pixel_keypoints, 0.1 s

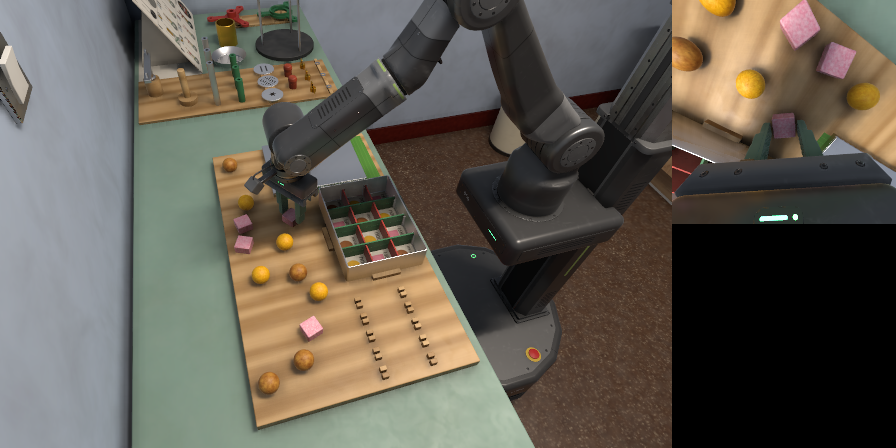R -96 -26 930, -3 64 77, -79 -49 37, 37. Base. Camera 749, 3 -64 -77

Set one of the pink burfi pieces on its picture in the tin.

R452421500464489501447473499 B500500500
